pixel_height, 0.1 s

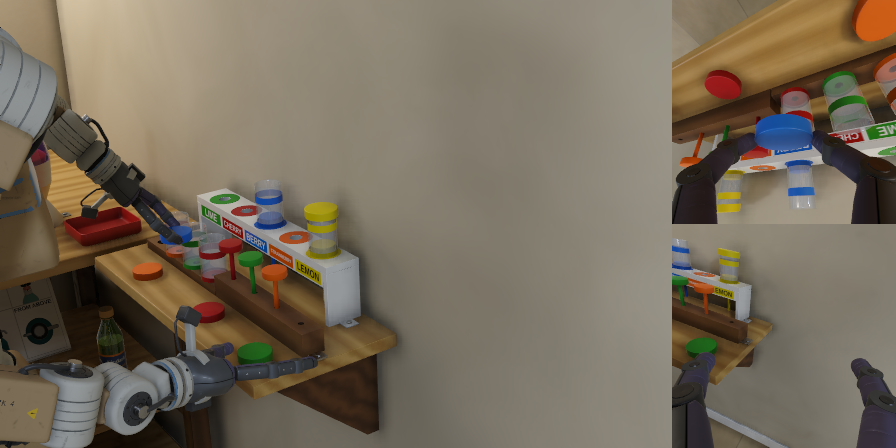R -121 628 1146, 63 21 75, 78 -16 -61, 126, tips 0 -74 146, 0 74 147. L -305 618 1585, 62 77 13, -20 0 98, 49, tips 0 33 146, 0 -32 146. Base. Camera 741, -2 36 93, 100 4 0

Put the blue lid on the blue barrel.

R263355113 L188202170499513501485t500486497i500520495 B500500500
